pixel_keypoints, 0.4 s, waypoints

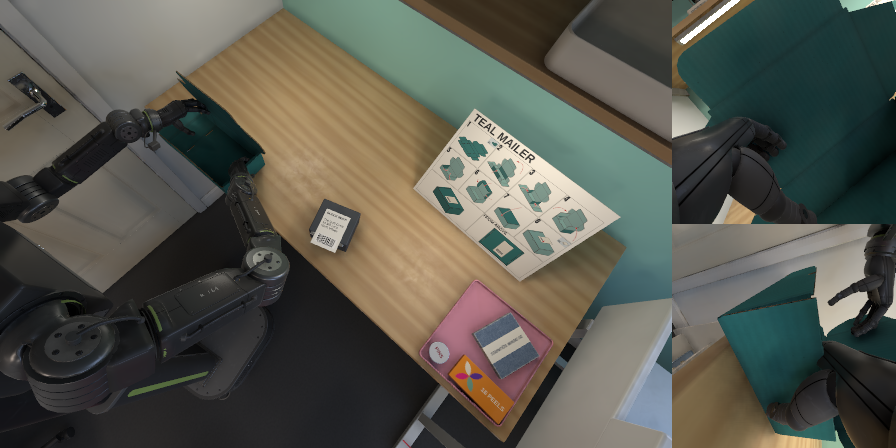R -283 -165 1030, 29 -19 94, -75 -66 10, 11, tips 12 28 105, 18 52 105, 4 51 105, -10 50 102, -23 52 92. L -426 -316 981, 43 5 90, -64 73 26, 70, tips 13 2 105, 18 -81 105, 3 -81 105, -11 -81 102, -23 -79 90. Base. Camera 1736, 1 -34 -94

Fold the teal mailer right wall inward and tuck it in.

R392430513417428511412422510t500501500i500500500m500500500r500500500l500500500 L339314513366352511380321513t500500500i500500499m500500500r500500500l499497498 B500500500
